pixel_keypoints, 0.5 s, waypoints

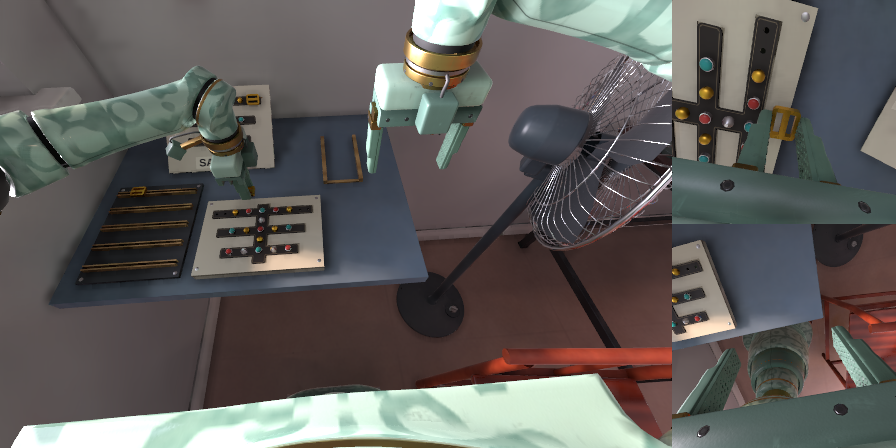R 100 -89 376, 0 56 83, 100 -7 4, 90. L -197 -77 592, 1 55 84, -8 -83 55, 24. Base. Camera 506, 0 -55 -83

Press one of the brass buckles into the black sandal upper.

R596273500 L454394481463450479463467489 B500500500
